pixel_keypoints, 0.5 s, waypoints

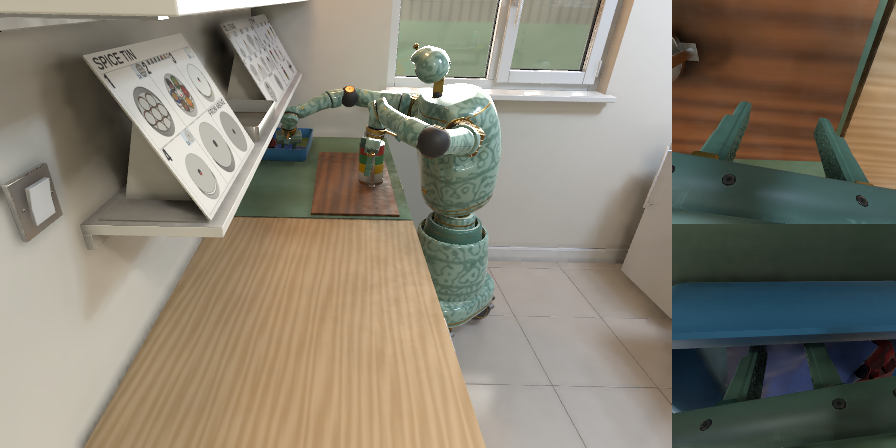R -224 -333 2004, -10 65 75, -98 7 -19, 36. L 116 -195 1525, -15 88 45, -17 42 -89, 64. Base. Camera 676, 2 -88 -47

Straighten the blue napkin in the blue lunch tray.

R451363500455394499446395500 L537369500 B500500500
